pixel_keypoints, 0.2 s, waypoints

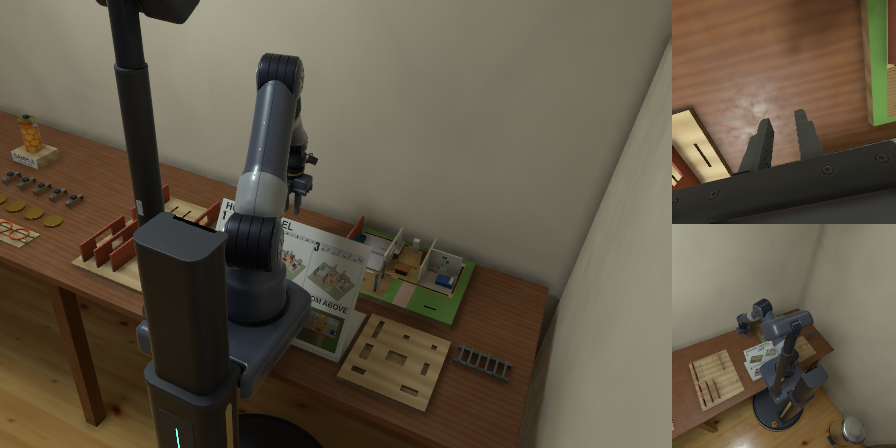R -134 -46 1679, -7 82 57, 91 29 -30, 26. Base. Camera 1062, 8 -81 -57

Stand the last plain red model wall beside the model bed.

R438423497430471497444478497 B500500500
